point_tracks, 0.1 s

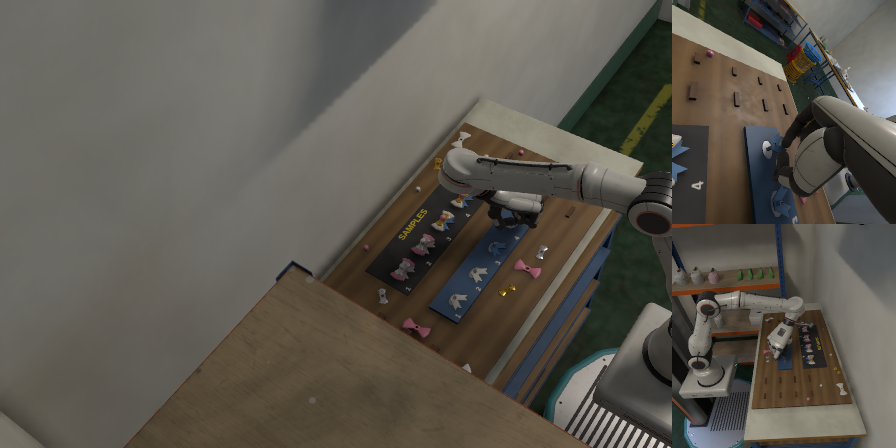R 450 1 1767, 20 67 71, 95 -30 1, 0, tips 24 51 154, 26 82 157, 9 64 89, -14 61 79, -31 59 72. Base. Camera 2332, -12 -60 -79
0: (514.7, 189.4, 1.681)
1: (511.8, 224.6, 1.766)
2: (519.5, 222.2, 1.767)
3: (0.024, 0.051, 0.154)
4: (0.026, 0.082, 0.157)
5: (0.009, 0.064, 0.089)
6: (-0.014, 0.061, 0.079)
7: (-0.031, 0.059, 0.072)
base: (0.000, 0.000, 0.000)

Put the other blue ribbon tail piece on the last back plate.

0: (515.6, 189.6, 1.681)
1: (511.8, 225.2, 1.766)
2: (519.5, 222.9, 1.767)
3: (0.025, 0.058, 0.152)
4: (0.027, 0.076, 0.154)
6: (-0.014, 0.062, 0.079)
7: (-0.031, 0.059, 0.073)
